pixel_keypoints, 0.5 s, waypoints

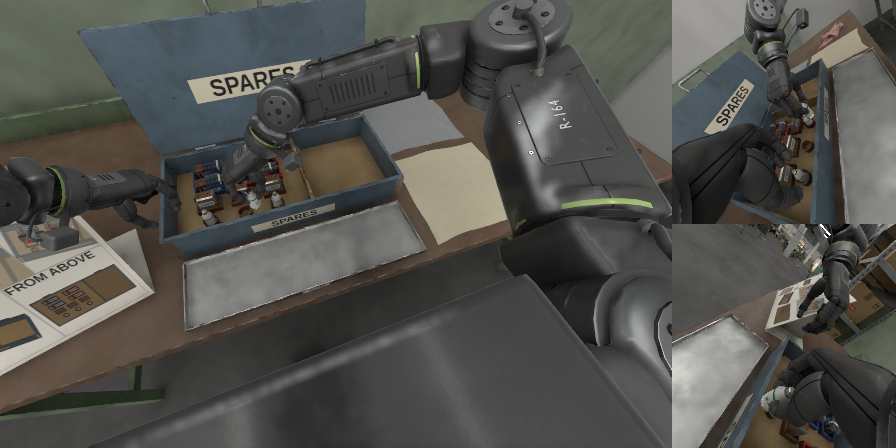R -169 -55 509, -1 54 84, -96 23 -15, 10, tips 13 28 104, 20 50 105, 5 51 105, -8 36 47, -18 35 43. L -302 -17 442, 3 48 88, -54 75 -39, 30, tips 12 -17 104, 19 -61 105, 5 -60 105, -8 -33 55, -18 -33 50. Base. Head -20 58. Camera 539, 0 -53 -85

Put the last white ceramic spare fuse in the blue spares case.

R377390605404451585395455587t501515495i498493498m500492497r500500500l500499501 L249455384307535416329502413t500499500i500500500m500500500r500500500l501500499 B500500500
